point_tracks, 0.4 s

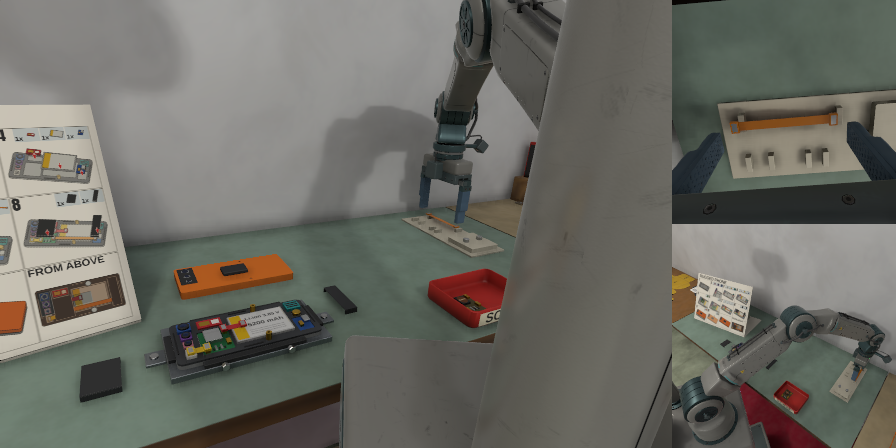R 240 -33 960, -4 94 34, 47 32 -82, 110. Base. Camera 325, 5 -94 -34
0: (446.8, 156.6, 0.919)
1: (421.7, 201.0, 1.013)
2: (460.1, 217.4, 0.906)
base: (0.000, 0.000, 0.000)

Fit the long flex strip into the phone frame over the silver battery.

0: (445.7, 163.3, 0.924)
1: (420.8, 206.8, 1.018)
2: (459.0, 223.8, 0.911)
